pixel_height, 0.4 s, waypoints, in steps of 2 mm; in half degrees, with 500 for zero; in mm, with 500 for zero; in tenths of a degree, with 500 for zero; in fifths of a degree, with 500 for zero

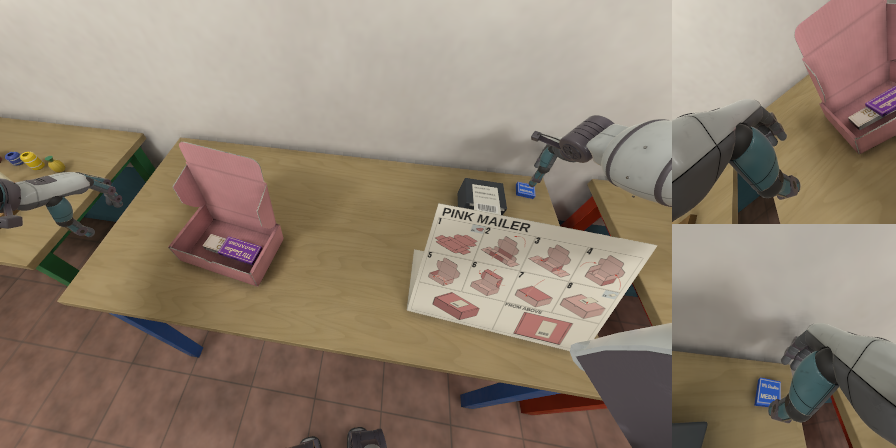R 646 658 677, 0 100 3, 58 -3 81, 69, tips 21 13 153, 30 103 154, 6 103 154. L -585 573 440, 3 100 8, -32 8 -94, 70, tips 22 -13 153, 29 -103 155, 6 -103 154. Base. Head -9 54. Camera 1532, 0 81 58, 100 0 0

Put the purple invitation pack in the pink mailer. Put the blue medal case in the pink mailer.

R537174433498465499501t500500500i500500500m500500500 L099214479500500500501t499500500m500501500 B500500500
